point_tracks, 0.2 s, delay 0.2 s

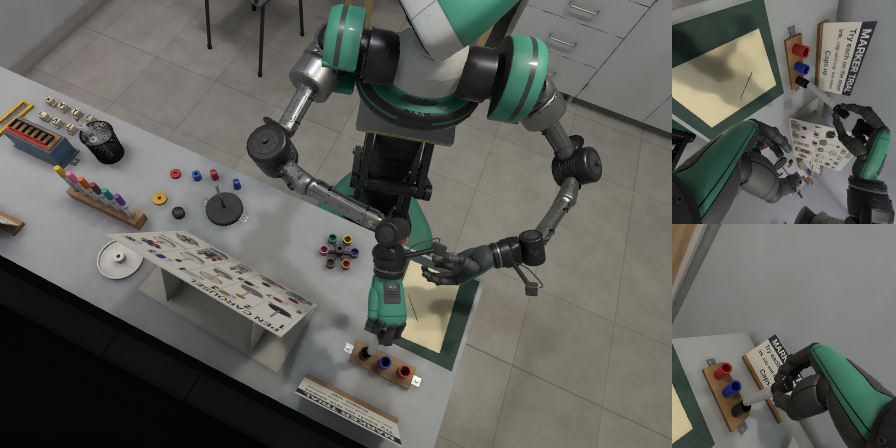R 101 222 878, -18 65 74, 11 76 -64, 11, tips 15 34 124, 24 60 125, 6 62 125, -10 43 56, -22 41 51. L 217 94 934, -95 -19 -24, 31 -64 -70, 32, tips 15 -23 124, 24 -70 126, 7 -70 125, -10 -40 66, -21 -39 59. Base. Camera 1072, 7 -44 -90
0: (399.3, 298.4, 0.789)
1: (381.3, 320.9, 0.888)
2: (384.0, 334.6, 0.868)
3: (0.015, 0.034, 0.124)
4: (0.024, 0.060, 0.125)
5: (0.006, 0.062, 0.125)
6: (-0.010, 0.043, 0.056)
7: (-0.022, 0.041, 0.051)
10: (477.6, 273.3, 0.963)
11: (436.8, 257.9, 0.916)
12: (425.9, 271.1, 0.952)
13: (0.015, -0.023, 0.124)
14: (0.024, -0.070, 0.126)
15: (0.007, -0.070, 0.125)
16: (-0.010, -0.040, 0.066)
17: (-0.021, -0.039, 0.059)
base: (0.000, 0.000, 0.000)

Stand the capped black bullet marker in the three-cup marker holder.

0: (398.3, 297.8, 0.799)
1: (379.2, 324.4, 0.890)
2: (381.0, 332.9, 0.877)
3: (0.015, 0.040, 0.122)
4: (0.024, 0.058, 0.124)
5: (0.006, 0.057, 0.123)
7: (-0.021, 0.041, 0.052)
10: (477.6, 273.3, 0.962)
11: (436.8, 257.9, 0.915)
12: (425.9, 271.1, 0.952)
13: (0.015, -0.024, 0.124)
